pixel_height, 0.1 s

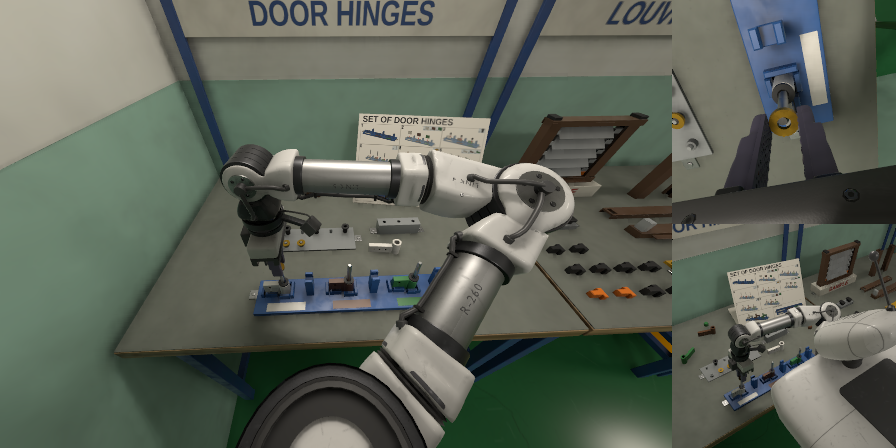R -123 395 285, 0 100 0, 4 0 -100, 23. Base. Camera 519, 0 69 72, 100 0 0

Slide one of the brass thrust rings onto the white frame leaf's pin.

R278266117500500500497 B500500500
